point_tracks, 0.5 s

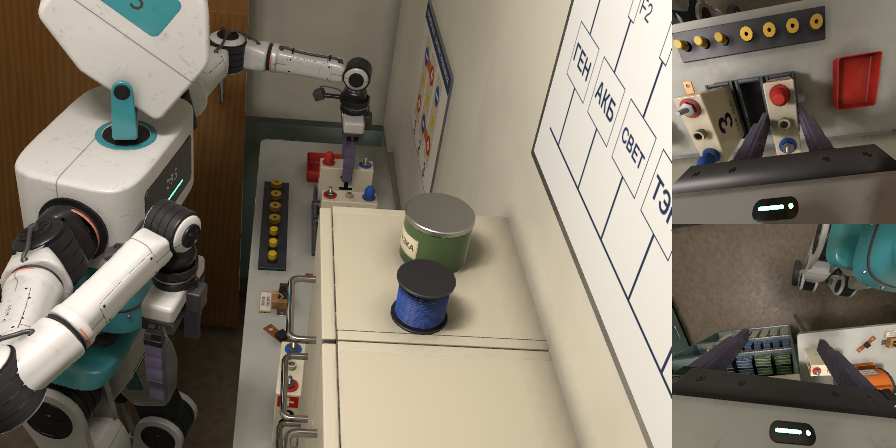R -247 211 1316, -9 80 59, 23 -56 80, 128. L 26 -133 2088, -9 80 59, -3 -59 81, 53. Base. Camera 1253, 9 -80 -59
0: (173.6, 301.3, 1.245)
1: (156.3, 394.0, 1.257)
2: (192.4, 328.0, 1.375)
10: (350.5, 126.1, 2.017)
11: (344.9, 160.9, 2.117)
12: (346.0, 176.9, 2.058)
base: (0.000, 0.000, 0.000)

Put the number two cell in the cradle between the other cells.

0: (173.6, 301.1, 1.245)
1: (156.3, 393.8, 1.257)
2: (192.4, 327.9, 1.375)
10: (351.9, 102.7, 1.947)
11: (347.5, 138.0, 2.054)
12: (345.8, 157.8, 1.980)
